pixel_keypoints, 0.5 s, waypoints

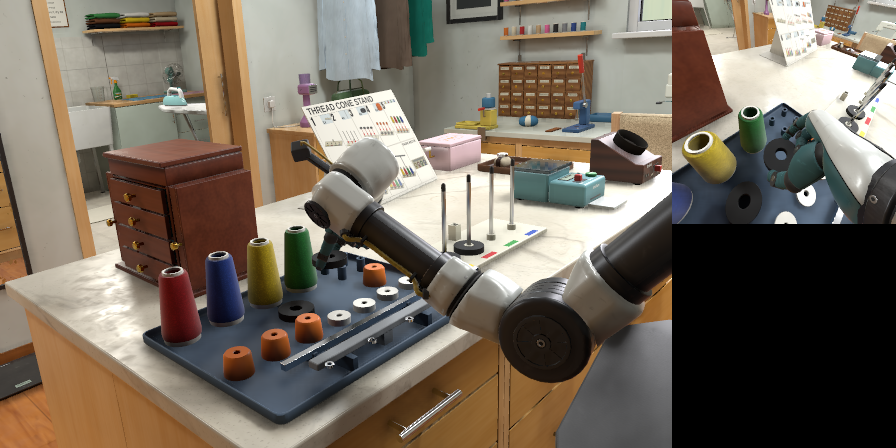R -10 49 985, -38 82 43, 35 -30 89, 34, tips 15 12 124, 15 79 125, 6 43 67, -10 40 59, -21 40 54. Base. Camera 416, -7 -95 -29

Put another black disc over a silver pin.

R529360485496463493505454480t500515498i501486498m500501496r500501498l500501498 B500500500
